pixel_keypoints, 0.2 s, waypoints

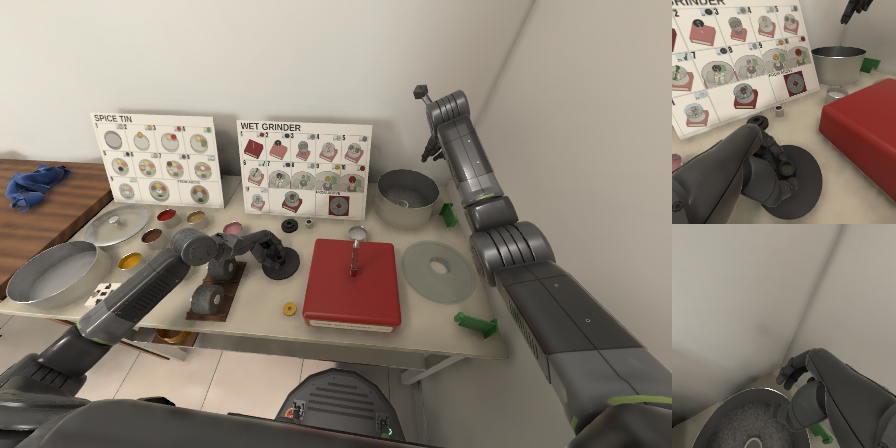R 287 -205 684, -16 40 91, 88 -36 31, 24, tips 15 28 124, 24 66 125, 6 67 126, -10 41 66, -21 39 60. L -164 100 644, 51 67 54, -28 72 -63, 13, tips 15 -27 125, 15 -68 126, 6 -43 74, -10 -40 66, -21 -39 60. Base. Head 7 47. Camera 575, 0 -66 -75

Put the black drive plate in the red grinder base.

R617352500586402498599395502t500500500i500500500m500500500r500500500l500500501 L413510500441554507444546494t501482494i503520494m500500498r500500498l500500498 B500500500
